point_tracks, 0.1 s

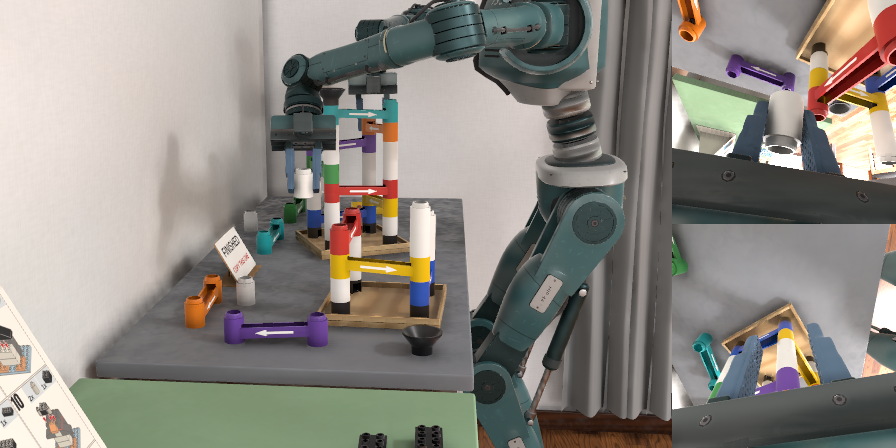R 85 -228 2115, 2 98 21, 100 -2 2, 45. L -54 -66 1537, 1 94 -34, 100 -1 1, 31. Base. Camera 486, -1 -98 -22
0: (371.3, 71.9, 2.089)
1: (357.8, 124.7, 2.114)
2: (385.8, 124.1, 2.115)
10: (302.5, 119.6, 1.578)
11: (317.7, 183.7, 1.537)
12: (287.6, 184.0, 1.537)
base: (0.000, 0.000, 0.000)

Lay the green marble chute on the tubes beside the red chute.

0: (355.6, 85.9, 2.121)
1: (341.9, 137.6, 2.148)
2: (369.6, 137.3, 2.147)
10: (312.4, 118.3, 1.534)
11: (327.9, 183.7, 1.497)
12: (315.9, 184.4, 1.492)
